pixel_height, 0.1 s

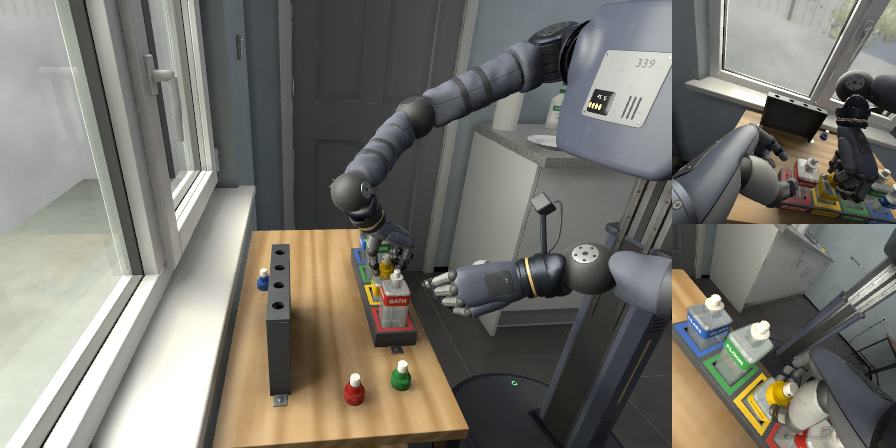R 126 451 712, 0 100 0, 92 0 40, 28, tips 15 24 124, 24 66 126, 6 66 125, -10 40 64, -21 39 57. L 192 376 559, -36 57 74, 90 0 44, 16, tips 15 -25 124, 15 -69 125, 6 -43 74, -10 -40 66, -22 -39 60. Camera 556, 2 44 90, 100 -3 0

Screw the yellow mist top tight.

R386268104500535500485t502516496i499491498m500495498r500500497l501500498 L438280179500500500499t500500500i500501500m500500500r500500500l501500499
